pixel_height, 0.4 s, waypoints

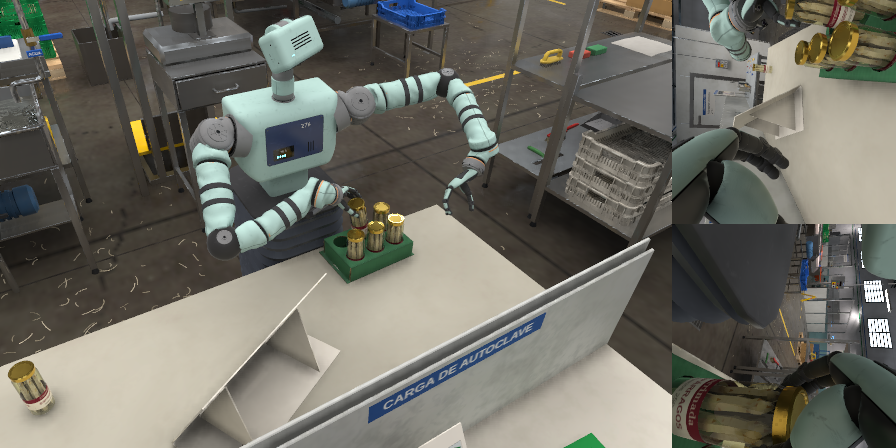R 66 911 1264, 67 74 2, 11 -13 99, 48, tips 14 10 104, 19 71 106, 4 69 106. L 358 856 1181, 13 82 -56, 93 10 35, 65, tips 13 -1 105, 18 -78 105, 3 -78 105. Base. Camera 1088, 0 61 79, 100 0 0

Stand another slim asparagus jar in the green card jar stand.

R356208174500500500485t501528494i498482498m499489498 L459209231500500500501t500501500i500500500m500499500 B500500500
